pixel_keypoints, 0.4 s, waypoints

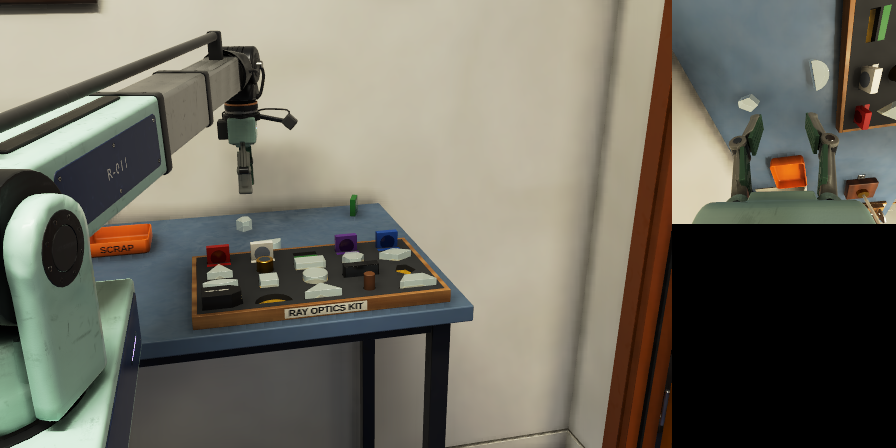R -177 -81 1283, 2 95 32, 7 32 -94, 55. Base. Camera 462, -2 -94 -33

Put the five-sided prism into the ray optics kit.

R402374564408449561404465564 B500500500
